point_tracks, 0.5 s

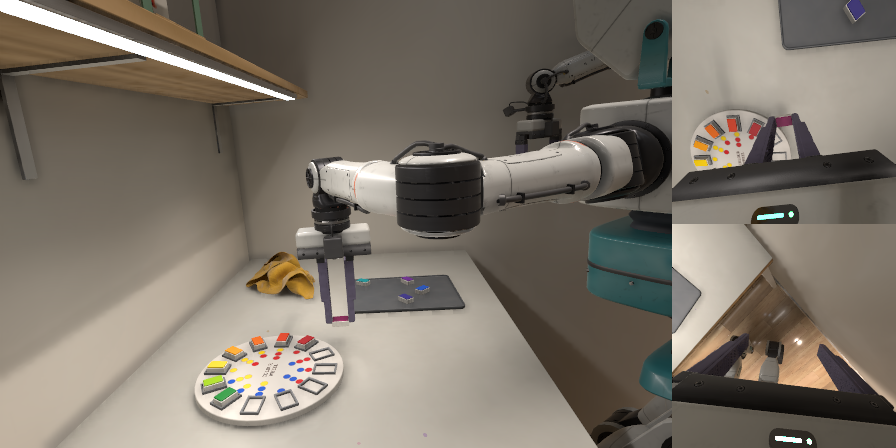R 547 -113 1106, 8 97 21, 85 -18 49, 128. L 8 168 759, 8 97 22, 100 -8 -3, 30. Camera 1165, -8 -97 -21
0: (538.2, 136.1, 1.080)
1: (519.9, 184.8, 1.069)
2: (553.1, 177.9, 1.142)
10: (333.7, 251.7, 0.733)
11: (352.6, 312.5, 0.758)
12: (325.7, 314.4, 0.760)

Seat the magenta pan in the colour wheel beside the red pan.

10: (313.8, 264.5, 0.684)
11: (332.2, 327.2, 0.717)
12: (308.0, 333.1, 0.703)
